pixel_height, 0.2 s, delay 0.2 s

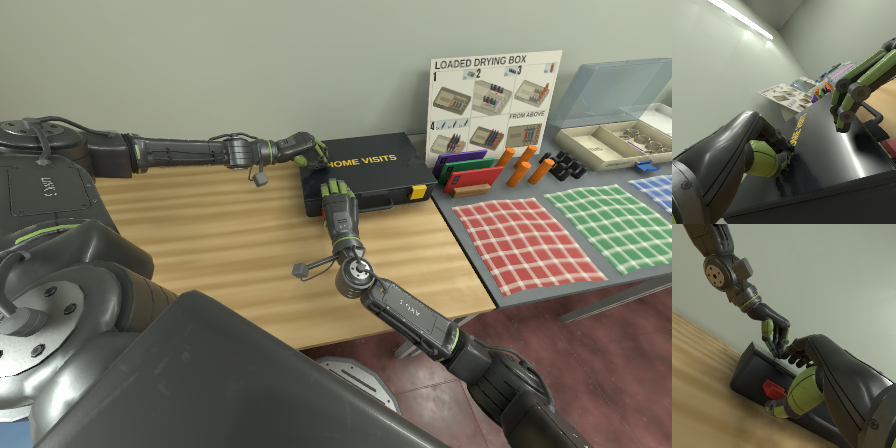R -18 444 409, -14 57 81, -10 -82 56, 69, tips 15 4 125, 21 88 125, 4 89 125, -13 89 122, -27 89 109. L -34 418 534, 60 76 25, -70 65 -30, 0, tips 14 -45 122, 23 -53 126, 4 -51 125, -12 -50 121, -28 -53 110. Base. Head 28 52. Camera 506, 0 79 61, 100 0 0

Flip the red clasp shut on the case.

R328201074500500500499t500501500i500499500m500500500r500500500l499503499 L322165081500500500500t502482492i498512495m500506497r500502499l500500500 B500500500
